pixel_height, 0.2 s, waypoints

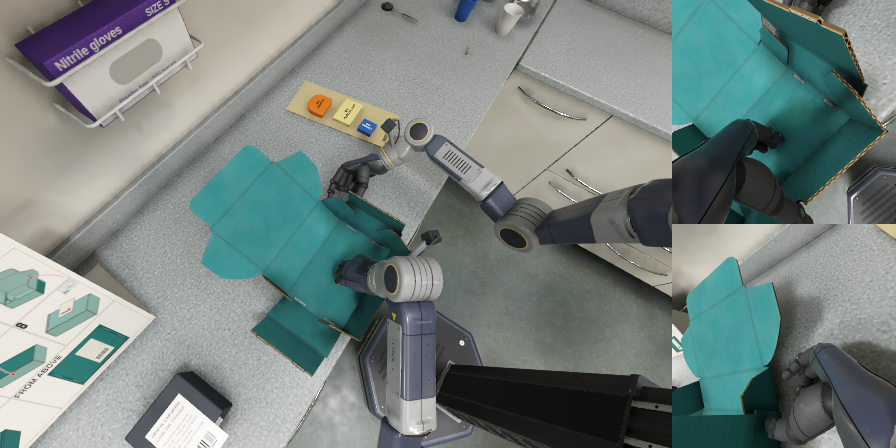R 56 653 354, -40 36 -85, -75 41 52, 33, tips 14 15 125, 15 81 126, 6 43 74, -10 40 66, -21 39 59. L 116 660 143, 23 95 -22, 70 -31 -64, 96, tips 16 9 124, 21 -102 125, 3 -102 125, -12 -102 122, -28 -102 104. Base. Camera 694, 6 91 40, 100 -6 0

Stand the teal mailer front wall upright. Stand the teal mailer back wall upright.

R338203042491488501524t503479498i499509500m500500501r500500501l500500501 L366284024498501497454t501456501i499520504m501508501r500503500l500502501 B500500500
